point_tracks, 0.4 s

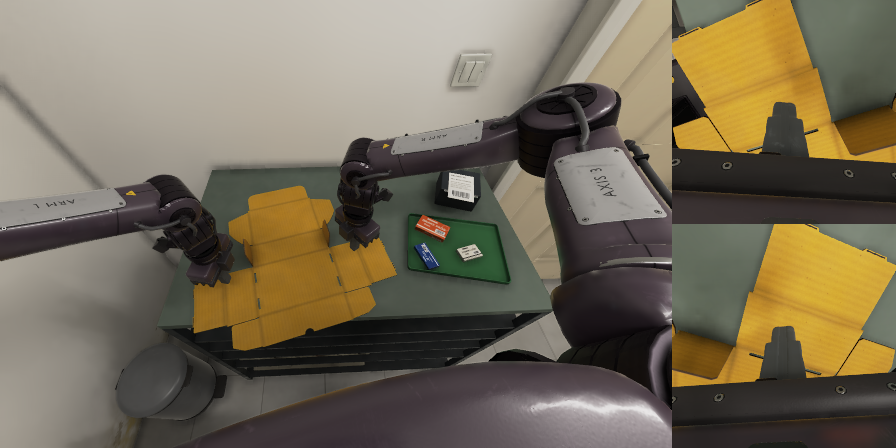R 50 57 728, 0 61 80, 66 59 -45, 0. L -276 135 668, 0 61 79, 15 -78 60, 0. Base. Head -16 52. Camera 670, 0 -61 -79
0: (356.3, 216.4, 0.633)
1: (351.1, 241.8, 0.733)
2: (356.2, 246.4, 0.724)
10: (205.9, 252.0, 0.573)
11: (225.7, 273.6, 0.674)
12: (222.5, 280.9, 0.662)
base: (0.000, 0.000, 0.000)
head: (-0.278, 0.909)

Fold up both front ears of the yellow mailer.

0: (381.7, 251.2, 0.595)
1: (372.6, 273.2, 0.694)
2: (378.3, 278.5, 0.685)
10: (195.1, 301.1, 0.526)
11: (218.2, 316.3, 0.627)
12: (214.4, 325.5, 0.615)
